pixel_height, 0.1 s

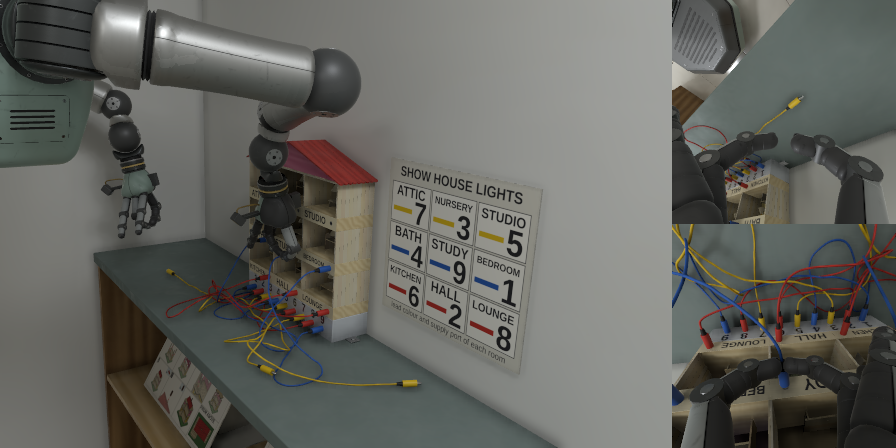R -99 391 1222, 11 97 20, -61 -9 79, 1, tips 0 -12 129, 23 93 137, 0 7 131, -23 87 141. L -454 411 1492, 26 96 -5, 17 1 99, 12, tips 0 16 129, 23 -102 129, 0 -14 131, -23 -103 129. Base. Camera 542, 1 25 97, 100 -4 0

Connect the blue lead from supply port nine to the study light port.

R285254154502499497499t500504498i500497502m500494496r500495503 L150226130500500500501t500500500i500500500m500500500r500501500 B500500500
